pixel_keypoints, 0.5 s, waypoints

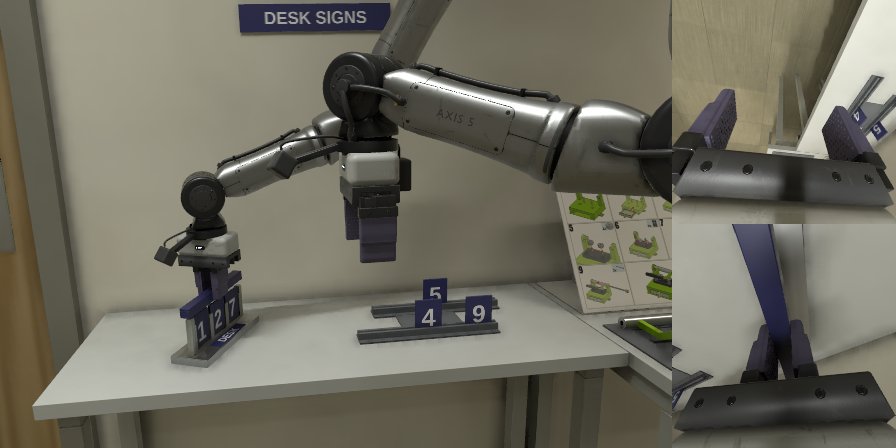R -220 117 941, 4 97 26, -96 -4 29, 17. L 38 18 619, 3 98 22, -13 -21 97, 94. Base. Camera 413, -3 -98 -22

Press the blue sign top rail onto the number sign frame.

R373507508384604510374603504 L530368500
